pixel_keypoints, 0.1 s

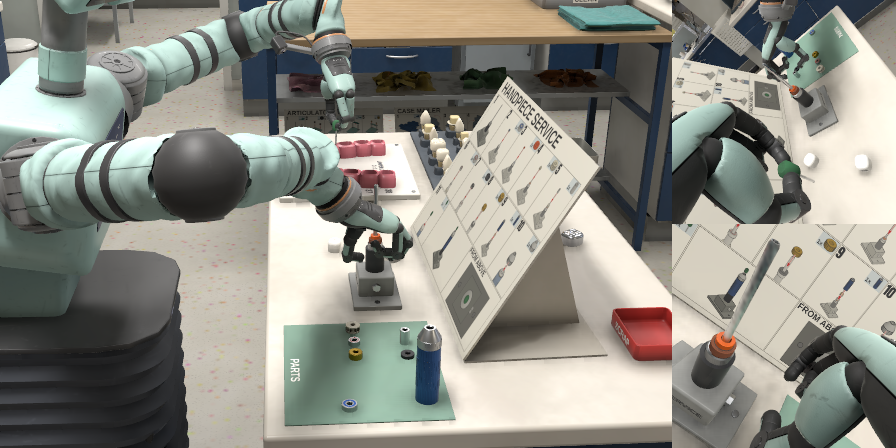R 57 53 1278, 0 80 59, 100 -4 4, 19, tips 13 16 90, 14 60 91, 6 37 62. L 4 -152 1476, 0 92 40, -40 -37 84, 4, tips 15 -27 90, 16 -48 92, 5 -38 54. Base. Camera 642, 0 -91 -40

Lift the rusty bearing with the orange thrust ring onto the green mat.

R542429523529535521553534521t500501500i500501500m500500500 L501248500498355498503360501t500497499i500504498m500500500 B500500500
